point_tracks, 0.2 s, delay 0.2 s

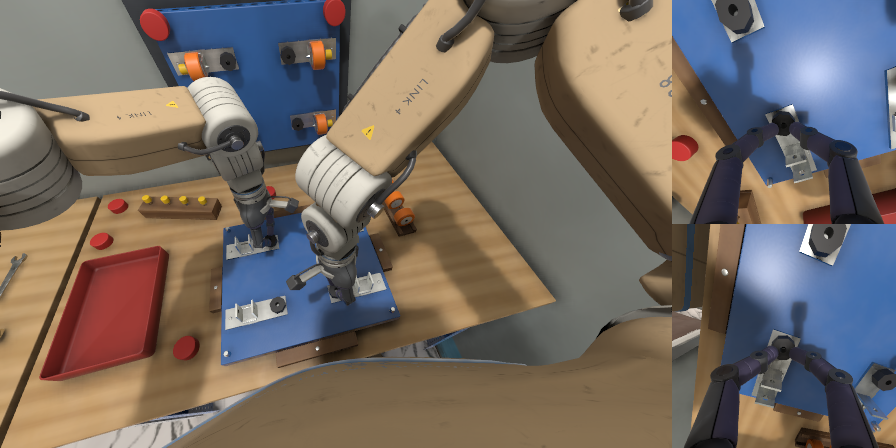R 0 129 500, 0 58 82, -52 -70 49, 12, tips 0 -15 146, 0 14 146. L -159 29 571, -1 58 81, -8 81 -58, 12, tips 0 15 146, 0 -14 147. Base. Camera 543, 0 -58 -81
0: (335.1, 258.8, 0.402)
1: (339.2, 292.0, 0.492)
2: (331.0, 279.1, 0.508)
3: (0.000, -0.015, 0.146)
4: (0.000, 0.014, 0.146)
10: (253.8, 201.8, 0.474)
11: (265.7, 240.9, 0.562)
12: (269.0, 229.5, 0.581)
13: (0.000, 0.015, 0.146)
14: (0.000, -0.014, 0.147)
base: (0.000, 0.000, 0.000)

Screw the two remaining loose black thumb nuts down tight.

0: (335.0, 261.5, 0.408)
1: (338.8, 294.1, 0.498)
2: (331.2, 281.0, 0.514)
4: (0.000, 0.014, 0.147)
10: (255.2, 204.9, 0.481)
11: (266.4, 243.0, 0.569)
12: (270.1, 231.5, 0.588)
13: (0.000, 0.014, 0.146)
14: (0.000, -0.015, 0.148)
